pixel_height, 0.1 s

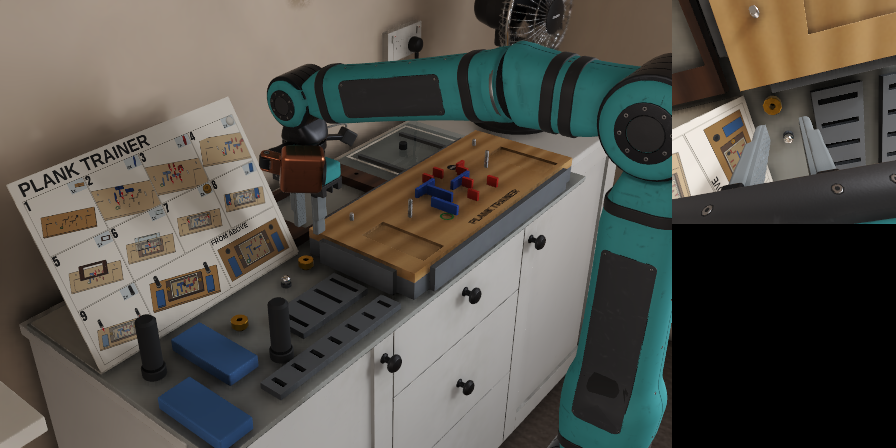R -63 680 1176, 1 100 1, 76 0 -65, 32. Camera 792, -1 50 86, 100 3 0

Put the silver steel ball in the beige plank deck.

R286246086499500501500
